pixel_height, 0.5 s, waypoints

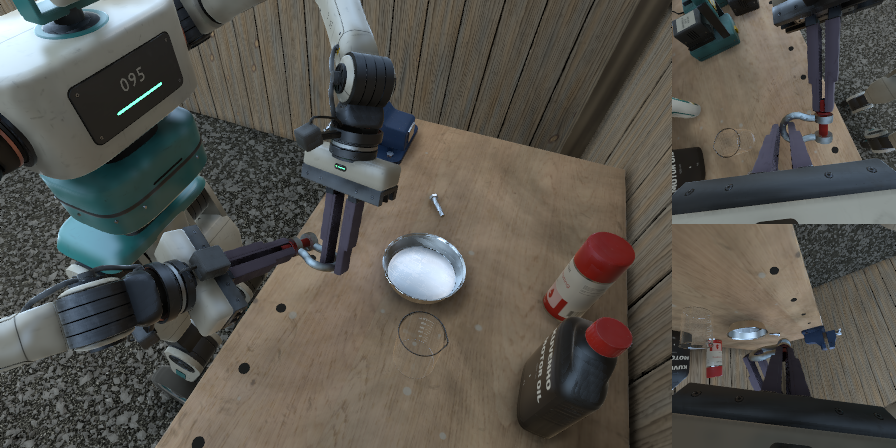R -88 480 358, 61 46 64, -58 -29 76, 7. L -8 489 344, -16 90 -41, -80 13 59, 16. Camera 641, -1 76 65, 100 1 0

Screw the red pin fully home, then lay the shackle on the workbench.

R281250161576558579493 L334260153500500500484
